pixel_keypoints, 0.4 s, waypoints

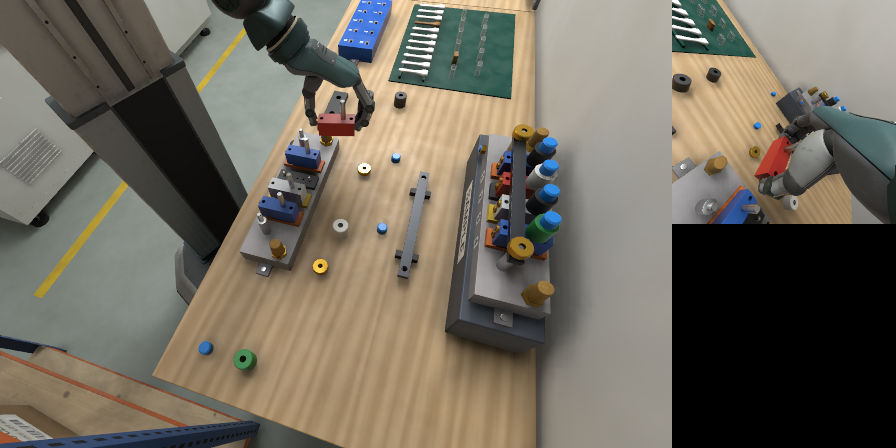R 2 -183 558, 5 59 81, 99 4 -9, 62, tips 15 6 124, 21 83 125, 4 83 125. Base. Camera 524, -5 -50 -86

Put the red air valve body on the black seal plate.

R450275479441371487479380479t501514499i500492499m500495499 B500500500
